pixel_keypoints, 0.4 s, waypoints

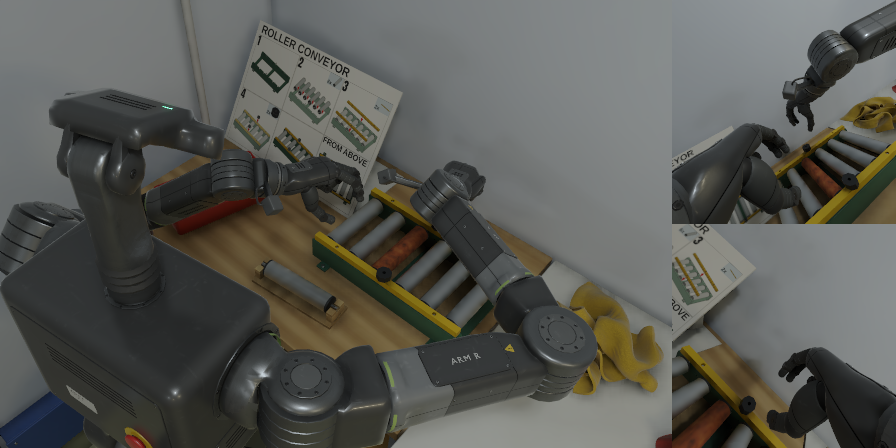R 221 -45 1224, 13 45 88, 44 -83 36, 50, tips 15 15 124, 23 79 125, 6 80 125, -10 40 66, -21 39 60. L 13 -33 1161, 50 56 66, -74 67 0, 50, tips 15 -15 124, 23 -79 125, 7 -80 125, -10 -40 66, -21 -39 60. Base. Camera 1026, 1 -68 -73

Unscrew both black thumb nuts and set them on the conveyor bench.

R615414500606488499621440501t500500500i500500500m500500500r500500500l500500500 L507457480508532492545504491t500499500i500500500m500500500r500500499l500499500
